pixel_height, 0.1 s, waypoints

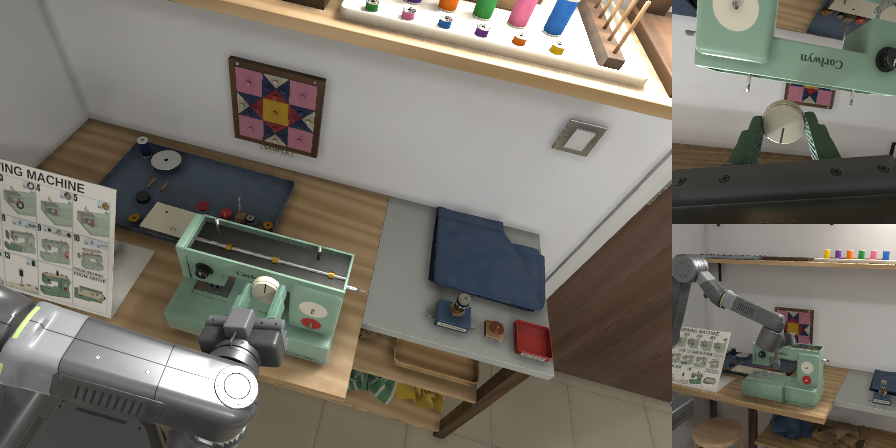R -43 585 330, 18 27 95, -97 23 12, 44. Base. Camera 892, 9 77 63, 99 -12 0

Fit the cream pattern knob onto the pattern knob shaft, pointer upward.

R275309279508501498490 B500500500
